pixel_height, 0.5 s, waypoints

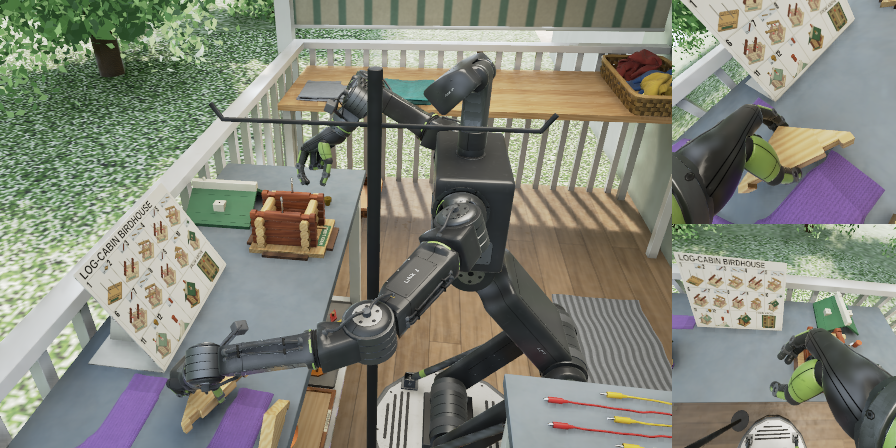R -73 631 1231, -9 88 -46, -87 16 48, 37, tips 15 21 124, 23 72 125, 6 73 125, -10 40 66, -21 39 60. L -297 893 796, 14 97 19, 81 0 -59, 64, tips 15 -6 124, 24 -85 125, 6 -85 125, -10 -41 57, -22 -41 52. Base. Camera 942, -1 53 85, 100 3 0

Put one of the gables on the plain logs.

R301199282462512487501t500500500i500500500m500501500r500501500l500500500 L224343106493530517485t502478498i498512499m500511498r499497499l500499499 B500500500
